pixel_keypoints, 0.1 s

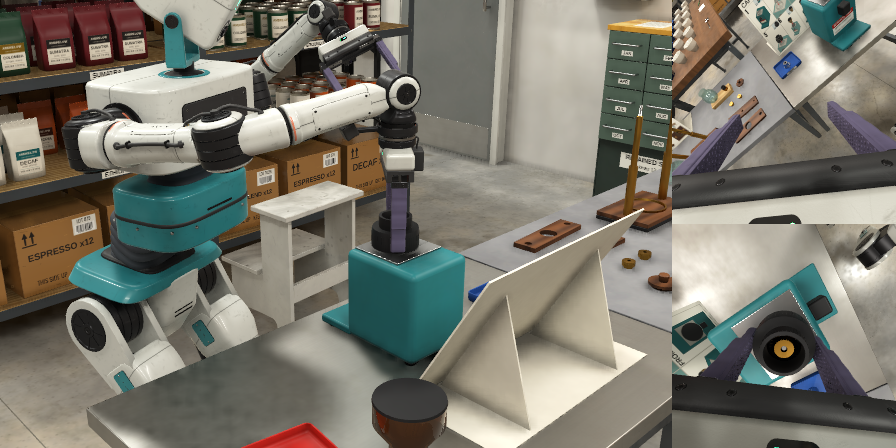R 105 20 1424, 1 93 36, -2 -36 93, 82. L 92 -312 1888, 48 80 -37, -87 47 -11, 128. Base. Camera 729, -1 -93 -36

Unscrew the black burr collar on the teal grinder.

R559418500562534495554498505 L513246500 B500500500
